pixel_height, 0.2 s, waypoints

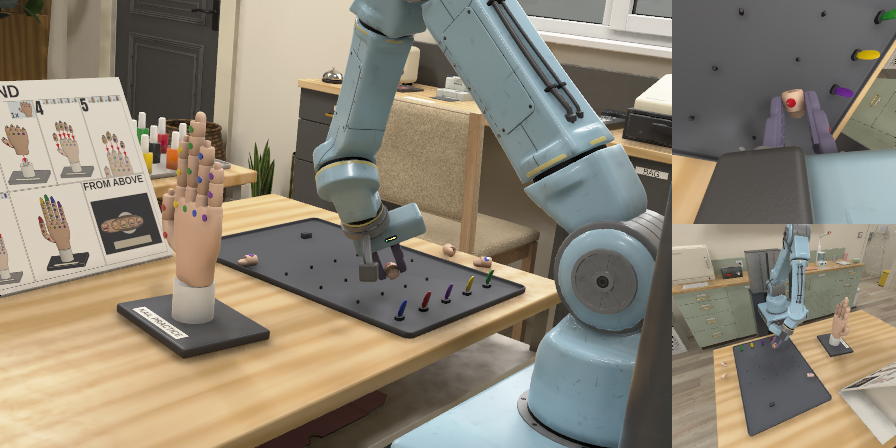R 112 422 1284, 38 84 40, 90 -44 6, 21. Base. Camera 466, 3 27 96, 100 -10 0

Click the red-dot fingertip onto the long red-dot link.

R381268046486477477479 B500500500
